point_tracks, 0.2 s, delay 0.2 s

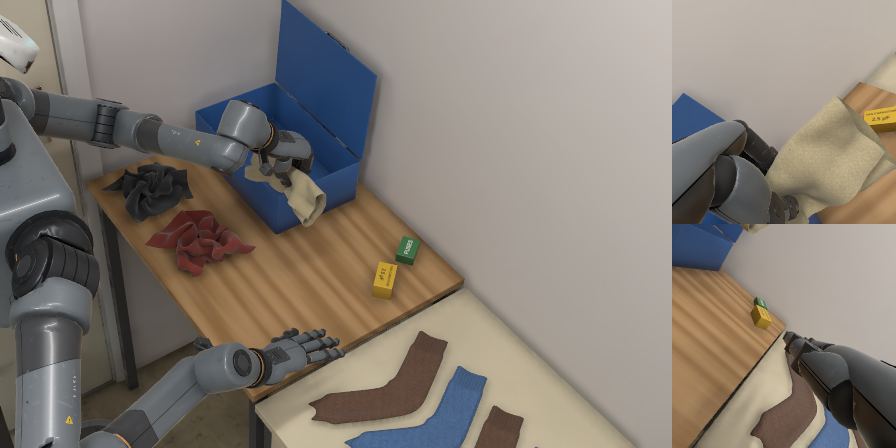R -87 277 1633, 10 61 79, 76 -56 34, 29, tips 58 103 74, 34 144 95, 6 153 102, -22 144 97. L -88 -88 1811, -9 62 78, -85 37 -39, 0, tips 17 -38 122, 24 -53 124, 6 -53 124, -14 -60 121. Base. Camera 2242, 7 -71 -70
0: (276.7, 343.4, 1.538)
1: (276.0, 385.5, 1.624)
2: (297.1, 368.8, 1.641)
3: (0.058, 0.103, 0.074)
4: (0.034, 0.144, 0.095)
5: (0.006, 0.153, 0.102)
6: (-0.022, 0.144, 0.097)
10: (294.0, 137.2, 1.717)
11: (286.4, 180.6, 1.807)
12: (295.1, 177.1, 1.815)
13: (0.017, -0.038, 0.122)
14: (0.024, -0.053, 0.124)
15: (0.006, -0.053, 0.124)
16: (-0.014, -0.060, 0.121)
base: (0.000, 0.000, 0.000)

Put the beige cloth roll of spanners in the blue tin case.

0: (276.6, 343.1, 1.539)
1: (276.1, 385.3, 1.625)
2: (297.2, 368.6, 1.641)
4: (0.033, 0.144, 0.095)
10: (310.9, 89.6, 1.773)
11: (301.9, 134.2, 1.862)
12: (310.1, 130.9, 1.870)
13: (0.019, -0.051, 0.118)
14: (0.023, -0.044, 0.120)
15: (0.006, -0.050, 0.122)
16: (-0.014, -0.059, 0.120)
